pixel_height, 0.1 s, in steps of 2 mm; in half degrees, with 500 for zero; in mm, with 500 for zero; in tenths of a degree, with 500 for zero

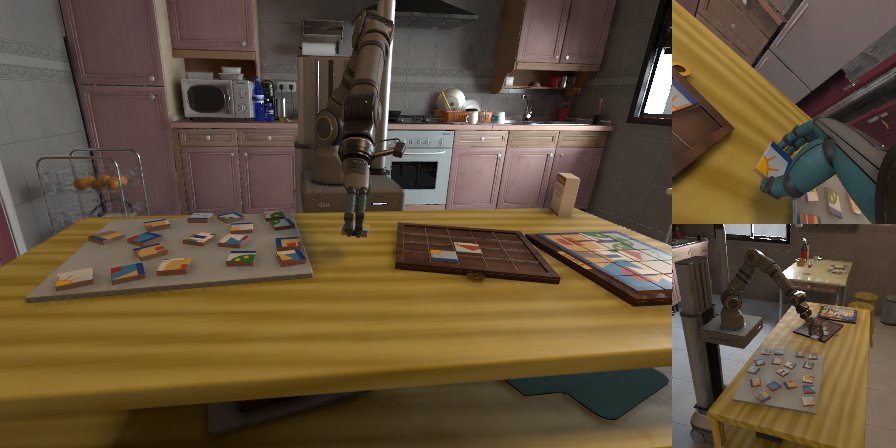R 40 211 589, -1 100 -4, -17 -4 -98, 41, tips 12 12 105, 18 65 106, 3 66 105. Base. Camera 1095, 1 33 94, 100 -2 0

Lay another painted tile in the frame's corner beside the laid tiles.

R395228440499500500485t501505500i500497500m500498500 B500500500
